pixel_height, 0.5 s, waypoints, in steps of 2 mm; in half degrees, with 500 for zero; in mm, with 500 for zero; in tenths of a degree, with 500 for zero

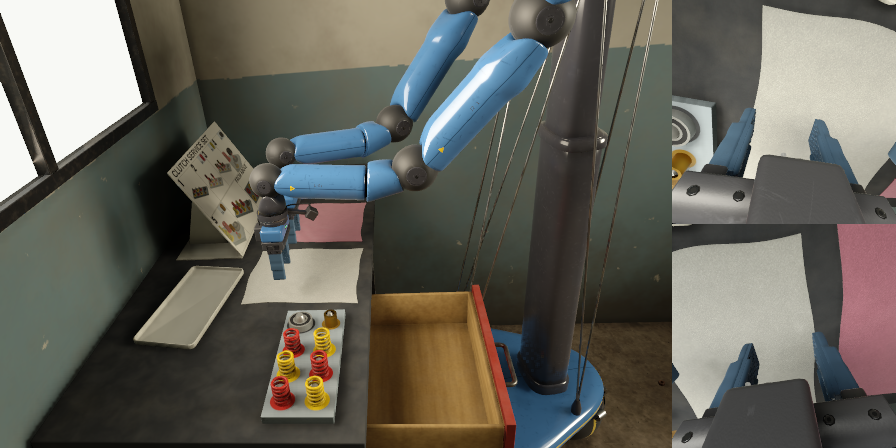R -178 667 1206, -1 100 0, 8 0 100, 58. L -193 668 1045, 0 100 0, 8 0 100, 58. Base. Camera 1545, -5 48 88, 100 9 0

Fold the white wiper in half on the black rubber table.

R292232439 L281266439 B564488500
